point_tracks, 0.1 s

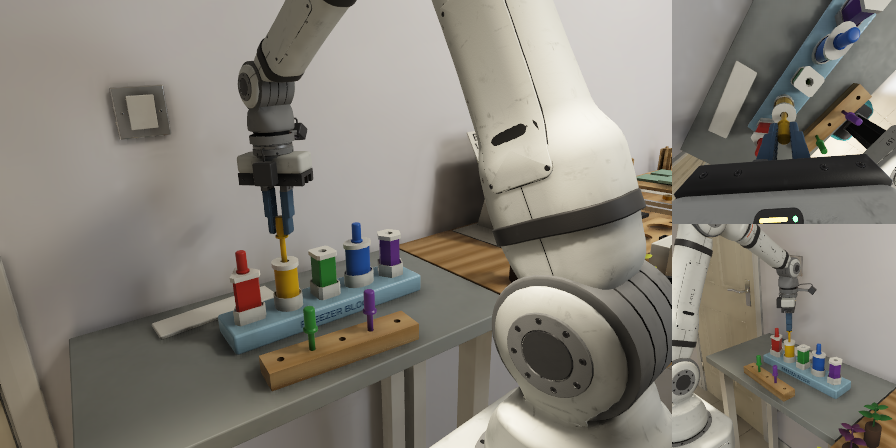R -91 3 749, 6 95 31, 95 4 -32, 16. Base. Camera 409, -6 -95 -31
0: (272.6, 152.7, 0.712)
1: (270.3, 224.3, 0.755)
2: (289.9, 225.3, 0.744)
base: (0.000, 0.000, 0.000)

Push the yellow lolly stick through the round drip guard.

0: (273.8, 164.6, 0.718)
1: (273.3, 235.1, 0.760)
2: (288.9, 236.0, 0.751)
